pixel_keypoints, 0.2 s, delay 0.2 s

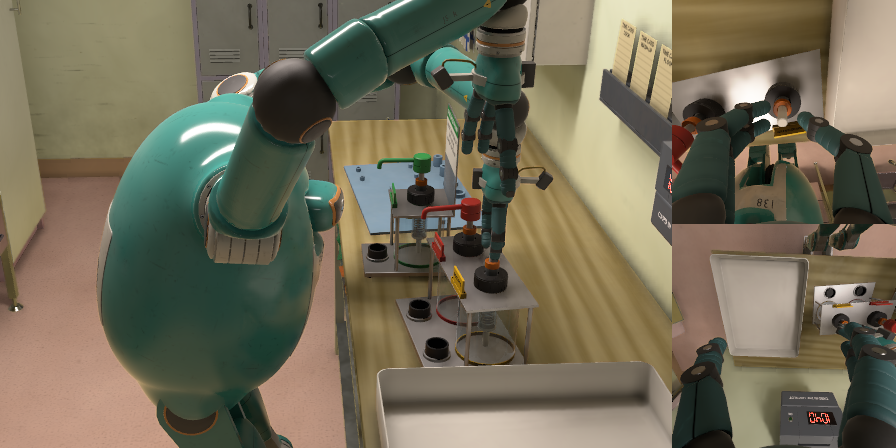R 202 -80 1136, 0 90 43, -13 -43 89, 126, tips 0 -75 146, 12 74 147, -12 74 147. L 260 35 1427, 1 91 42, -11 42 -90, 29, tips 0 24 146, 12 -23 147, -12 -23 147. Base. Camera 868, 0 -90 -43

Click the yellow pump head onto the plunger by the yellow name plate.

R660274500 L643366507640481502637458511t500507500i500493500m500493500 B500500500
